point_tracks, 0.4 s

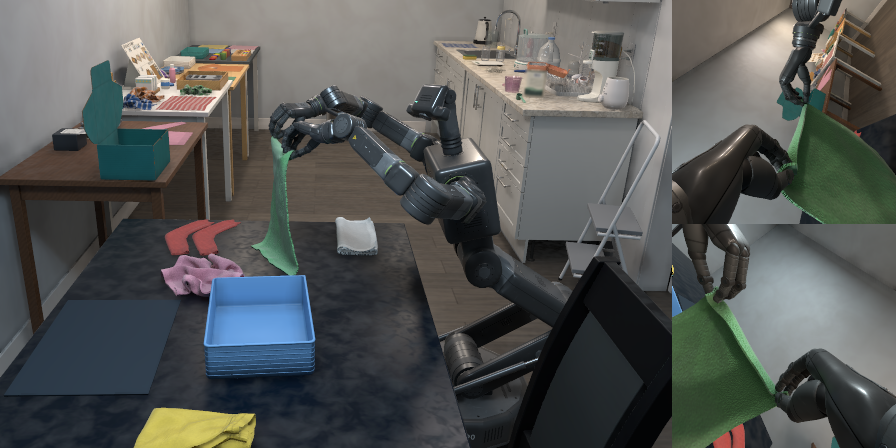R -182 -278 2093, -63 77 13, -56 -33 -76, 0, tips 15 43 123, 21 57 125, 4 56 125, -12 52 122, -28 54 109. L -123 -201 1906, -63 65 42, 44 75 -50, 0, tips 15 -41 123, 20 -57 126, 5 -56 124, -12 -51 122, -28 -53 109. Base. Camera 1632, 2 -93 -37
0: (300.6, 104.0, 2.077)
1: (278.8, 135.6, 2.101)
2: (274.9, 132.9, 2.086)
3: (0.015, 0.043, 0.123)
4: (0.021, 0.057, 0.125)
5: (0.004, 0.056, 0.125)
6: (-0.012, 0.052, 0.122)
7: (-0.028, 0.054, 0.109)
10: (318.2, 122.4, 1.856)
11: (293.5, 154.9, 1.901)
12: (290.6, 150.0, 1.911)
13: (0.015, -0.041, 0.123)
14: (0.020, -0.057, 0.126)
15: (0.005, -0.056, 0.124)
16: (-0.012, -0.051, 0.122)
17: (-0.028, -0.053, 0.109)
base: (0.000, 0.000, 0.000)

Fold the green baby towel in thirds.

0: (297.3, 90.3, 2.114)
1: (273.1, 119.3, 2.136)
2: (269.2, 115.9, 2.121)
3: (0.016, 0.047, 0.121)
4: (0.020, 0.053, 0.124)
5: (0.004, 0.055, 0.124)
10: (304.4, 106.6, 1.890)
11: (277.1, 136.5, 1.930)
12: (274.7, 131.7, 1.940)
13: (0.017, -0.059, 0.116)
14: (0.020, -0.043, 0.120)
15: (0.004, -0.053, 0.123)
